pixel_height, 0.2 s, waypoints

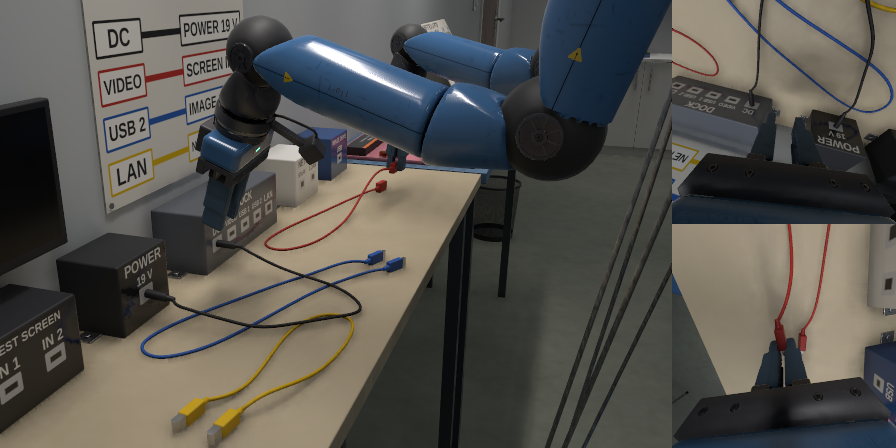R 116 327 1308, -10 99 -7, -94 -7 32, 10. L -147 273 840, -29 92 28, -36 16 -92, 25. Base. Camera 389, 0 33 95, 100 0 0

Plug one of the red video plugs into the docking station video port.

R388162068493474513490 L246195124509503496500 B500500500
